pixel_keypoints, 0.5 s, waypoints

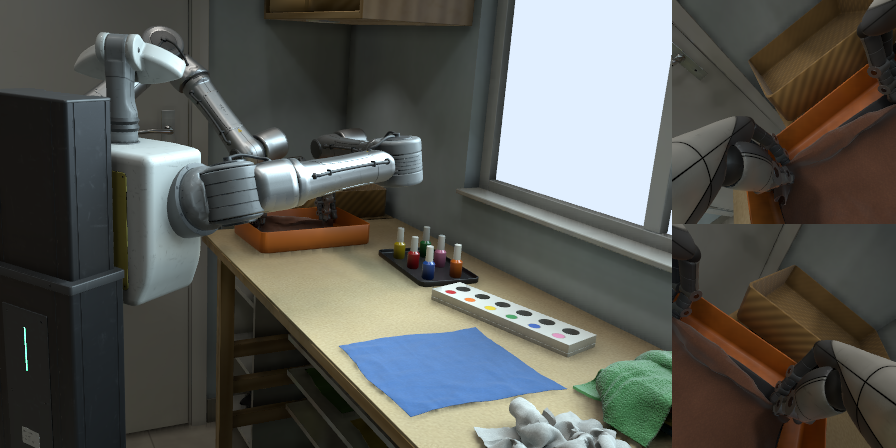R -28 -21 1953, -2 98 19, -42 -18 89, 0, tips 18 49 135, 26 58 136, 7 57 136, -11 51 132. L -195 -8 1870, -2 98 19, 41 18 -89, 0, tips 20 -57 133, 25 -72 134, 6 -62 137, -11 -62 132. Base. Camera 517, 5 -97 -25

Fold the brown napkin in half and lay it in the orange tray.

R490422500492489493485485507t497479499i499514499m500516499r500520500 L425426500428496493422491507t495530502i500501501m501489498r500491500 B500500500
